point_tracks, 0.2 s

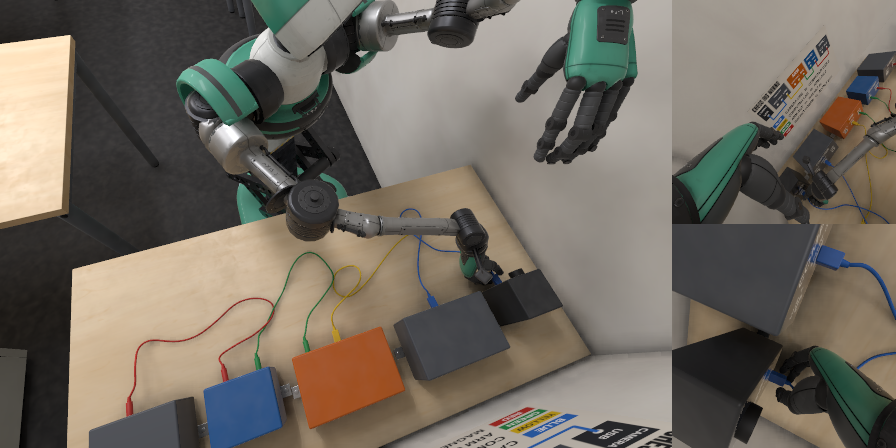R 410 123 769, 91 24 33, -41 55 73, 19, tips 15 45 123, 22 84 126, 4 75 125, -9 33 68, -20 34 62. L 272 -140 416, -7 51 86, 5 -86 51, 96, tips 15 12 123, 21 -106 124, 4 -106 125, -13 -107 122, -28 -104 102. Base. Camera 1516, 6 -44 -90
0: (460.1, 262.1, 0.729)
1: (503.2, 268.1, 0.754)
2: (490.8, 274.9, 0.783)
3: (0.015, 0.045, 0.123)
4: (0.022, 0.084, 0.126)
5: (0.004, 0.075, 0.125)
6: (-0.009, 0.033, 0.068)
7: (-0.020, 0.034, 0.062)
10: (606.8, 28.5, 0.313)
11: (522.2, 94.1, 0.446)
12: (546.2, 152.3, 0.386)
13: (0.015, 0.012, 0.123)
14: (0.021, -0.106, 0.124)
15: (0.004, -0.106, 0.125)
16: (-0.013, -0.107, 0.122)
17: (-0.028, -0.104, 0.102)
base: (0.000, 0.000, 0.000)

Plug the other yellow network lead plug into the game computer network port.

0: (460.1, 262.1, 0.729)
1: (503.0, 268.2, 0.755)
2: (491.0, 274.8, 0.783)
3: (0.016, 0.044, 0.123)
4: (0.022, 0.083, 0.126)
5: (0.004, 0.072, 0.125)
6: (-0.009, 0.033, 0.067)
7: (-0.019, 0.034, 0.062)
10: (606.6, 28.7, 0.313)
11: (522.1, 94.3, 0.446)
12: (546.0, 152.4, 0.386)
